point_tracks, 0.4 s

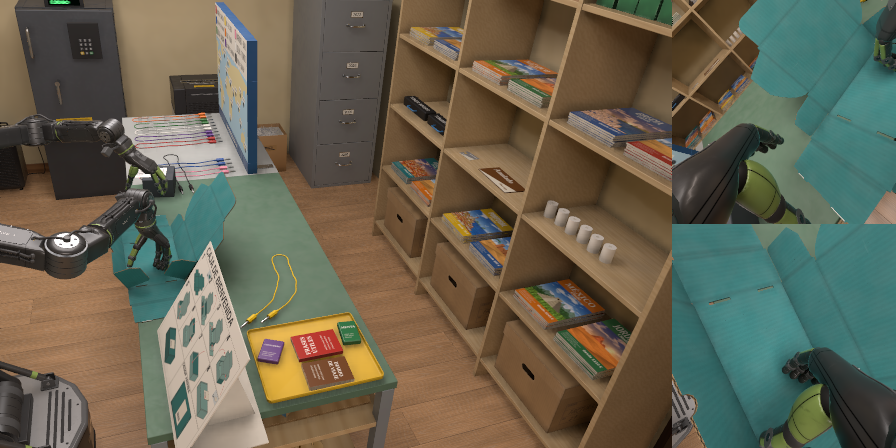R -575 118 1665, -37 92 14, 53 8 84, 79, tips 15 0 125, 21 94 125, 4 94 126, -12 95 122, -27 95 107. L -649 -115 1891, -13 85 51, -99 -11 -7, 96, tips 15 12 123, 21 -105 125, 4 -106 125, -12 -107 121, -28 -103 103. Base. Camera 1899, 7 -85 -52
0: (156.2, 225.6, 1.649)
1: (129.3, 261.9, 1.624)
2: (156.6, 262.8, 1.707)
3: (0.015, 0.000, 0.125)
4: (0.021, 0.094, 0.125)
5: (0.004, 0.094, 0.126)
6: (-0.012, 0.095, 0.122)
7: (-0.027, 0.095, 0.107)
10: (142.6, 157.0, 1.829)
11: (127.0, 187.2, 1.887)
12: (161.6, 191.1, 1.894)
13: (0.015, 0.012, 0.123)
14: (0.021, -0.105, 0.125)
15: (0.004, -0.106, 0.125)
16: (-0.012, -0.107, 0.121)
17: (-0.028, -0.103, 0.103)
base: (0.000, 0.000, 0.000)

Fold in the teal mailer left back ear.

0: (157.3, 229.2, 1.656)
1: (127.2, 264.8, 1.621)
2: (158.8, 266.7, 1.719)
4: (0.022, 0.118, 0.118)
5: (0.004, 0.106, 0.125)
7: (-0.027, 0.096, 0.106)
10: (143.2, 157.2, 1.831)
11: (127.4, 187.3, 1.888)
12: (162.0, 191.3, 1.896)
13: (0.015, 0.011, 0.123)
14: (0.021, -0.106, 0.124)
16: (-0.012, -0.108, 0.121)
17: (-0.028, -0.104, 0.102)
